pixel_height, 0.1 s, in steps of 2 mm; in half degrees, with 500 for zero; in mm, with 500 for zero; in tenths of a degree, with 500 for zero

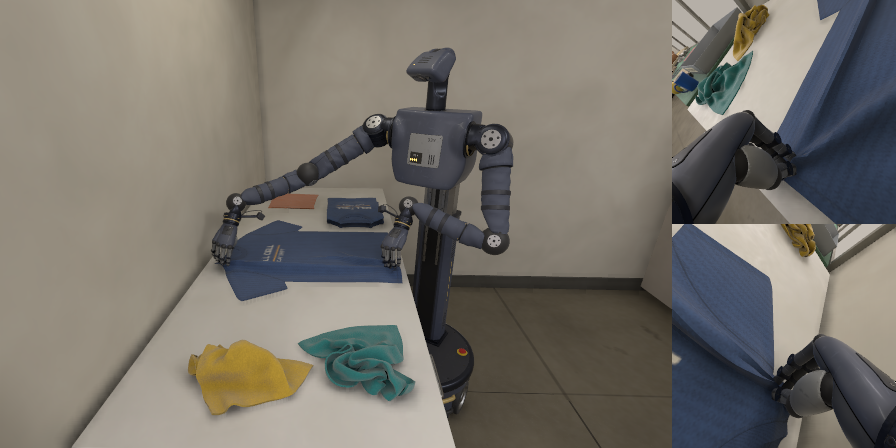R -402 651 1231, -20 98 0, -2 0 -100, 0, tips 15 36 124, 21 52 126, 3 50 127, -12 47 122, -27 49 109. L 192 649 1214, 0 100 0, 60 0 80, 0, tips 15 -37 125, 22 -52 126, 4 -52 126, -13 -47 122, -28 -49 110. Base. Camera 1487, 0 38 93, 100 0 0

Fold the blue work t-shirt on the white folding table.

R225255430500500500499t503529488i498485494m501489494r500500500l499500500 L388257431500500500500t507453471i496529485m502514492r500500500l500500500 B500500500
